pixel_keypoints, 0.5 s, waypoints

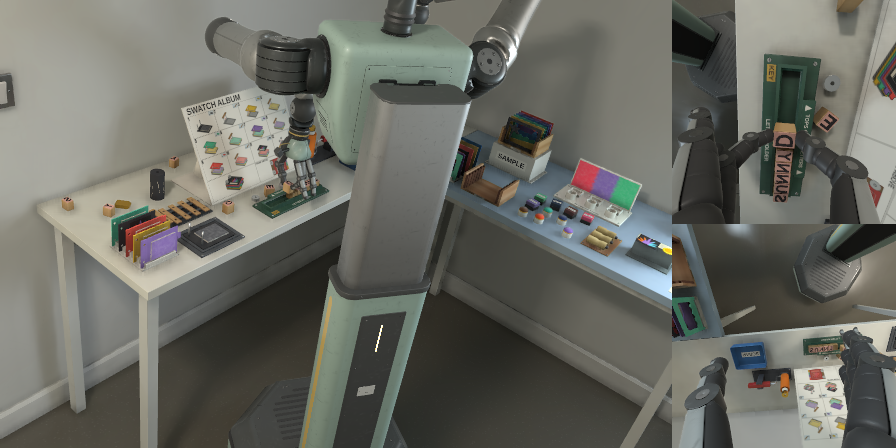R 177 -373 1941, -15 83 54, -65 33 -69, 126, tips 0 -75 145, 23 74 147, 0 74 147, -23 74 147. L -140 -125 2012, -21 86 46, -76 -44 48, 21, tips 0 21 144, 23 -87 142, 0 -18 146, -23 -79 145. Base. Camera 1074, 15 -83 -54

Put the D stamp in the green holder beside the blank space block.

R568246500574299500545313500 L459392510447444508454449512t500491497i500498499m500513496r500501501 B500500500
